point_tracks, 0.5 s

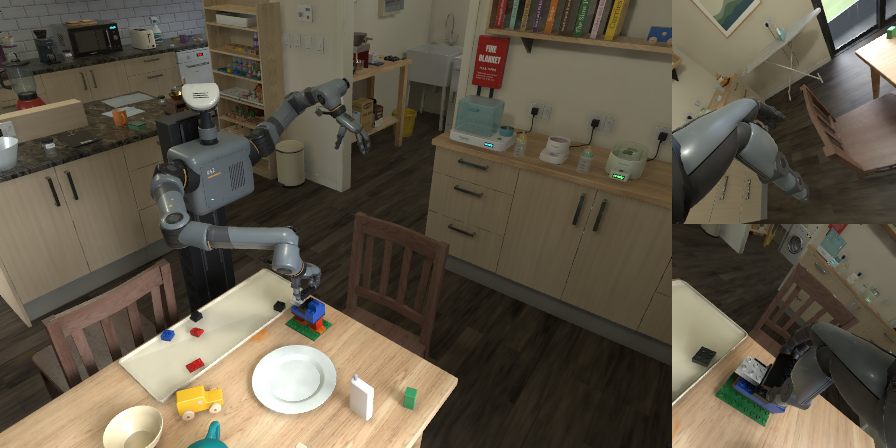R -101 215 1477, -1 85 53, 56 -44 71, 57, tips 17 11 124, 27 86 125, 6 84 125, -14 43 56. L 58 -294 1774, 1 86 52, -91 -21 36, 96, tips 17 13 122, 29 -106 123, 6 -107 125, -18 -107 121. Base. Camera 1106, 0 -85 -52
0: (303.1, 259.4, 1.413)
1: (296.8, 295.6, 1.450)
2: (311.1, 282.8, 1.504)
3: (0.017, 0.011, 0.124)
4: (0.027, 0.086, 0.125)
5: (0.006, 0.084, 0.125)
6: (-0.014, 0.043, 0.056)
10: (350.2, 117.7, 1.712)
11: (336.4, 145.5, 1.795)
12: (363.7, 150.0, 1.753)
13: (0.017, 0.013, 0.122)
14: (0.029, -0.106, 0.123)
15: (0.006, -0.107, 0.125)
16: (-0.018, -0.107, 0.121)
base: (0.000, 0.000, 0.000)

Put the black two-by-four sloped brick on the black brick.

0: (304.3, 262.0, 1.417)
1: (299.6, 296.9, 1.458)
2: (311.2, 286.6, 1.502)
3: (0.022, 0.052, 0.113)
4: (0.025, 0.063, 0.122)
5: (0.006, 0.063, 0.120)
10: (350.2, 117.7, 1.712)
11: (336.4, 145.4, 1.795)
12: (363.7, 149.9, 1.753)
